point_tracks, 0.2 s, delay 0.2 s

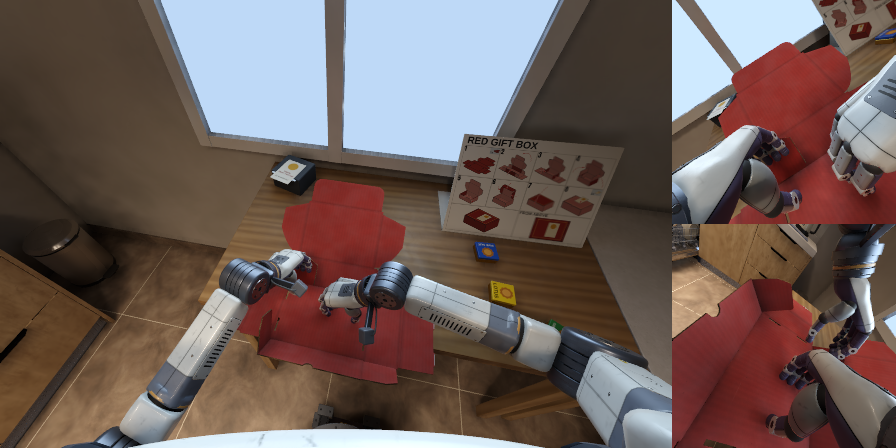R 13 231 706, 4 65 76, -93 -25 26, 51, tips 15 13 125, 21 80 126, 4 80 126, -12 80 122, -27 83 109. L -91 146 733, 19 61 77, -30 79 -54, 51, tips 15 -14 124, 22 -80 125, 4 -80 125, -12 -80 122, -27 -82 109. Base. Head 0 50. Camera 708, 0 -64 -77
0: (338.6, 292.1, 0.615)
1: (353.4, 318.6, 0.697)
2: (327.1, 309.3, 0.716)
3: (0.015, 0.013, 0.125)
4: (0.021, 0.080, 0.126)
5: (0.004, 0.080, 0.126)
6: (-0.012, 0.080, 0.122)
7: (-0.027, 0.083, 0.109)
10: (285.4, 255.0, 0.640)
11: (295.5, 290.8, 0.713)
12: (305.3, 266.8, 0.752)
13: (0.015, -0.014, 0.124)
14: (0.022, -0.080, 0.125)
15: (0.004, -0.080, 0.125)
16: (-0.012, -0.080, 0.122)
17: (-0.027, -0.082, 0.109)
base: (0.000, 0.000, 0.000)
head: (0.000, 0.872)

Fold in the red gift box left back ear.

0: (338.8, 294.5, 0.621)
1: (354.6, 320.9, 0.701)
2: (328.8, 312.1, 0.720)
3: (0.015, 0.014, 0.125)
4: (0.022, 0.078, 0.126)
5: (0.004, 0.079, 0.126)
10: (262.0, 247.3, 0.584)
11: (275.6, 287.0, 0.657)
12: (287.2, 261.3, 0.696)
13: (0.015, -0.013, 0.125)
14: (0.021, -0.080, 0.126)
16: (-0.013, -0.080, 0.121)
